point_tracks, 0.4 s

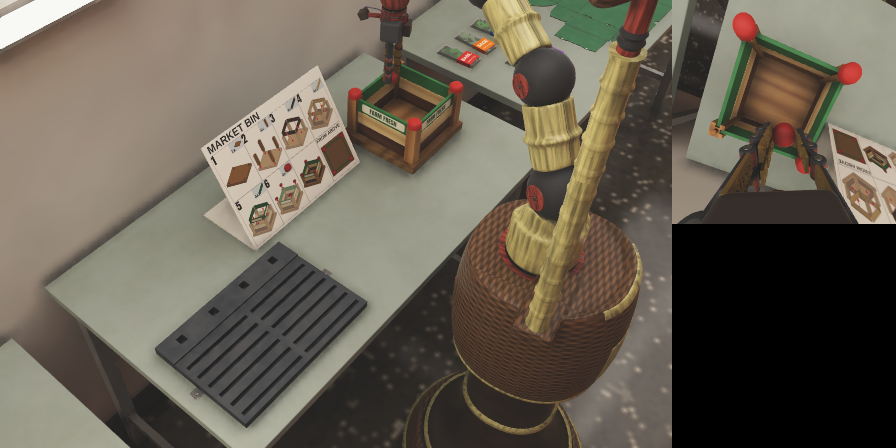R 148 -413 2071, 0 67 74, -25 72 -65, 35. Base. Camera 2306, 0 -67 -75
0: (391.7, 33.1, 1.982)
1: (391.4, 65.0, 2.089)
2: (387.2, 76.9, 2.053)
base: (0.000, 0.000, 0.000)

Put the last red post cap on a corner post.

0: (398.9, 6.3, 2.032)
1: (398.8, 39.9, 2.135)
2: (393.9, 48.7, 2.108)
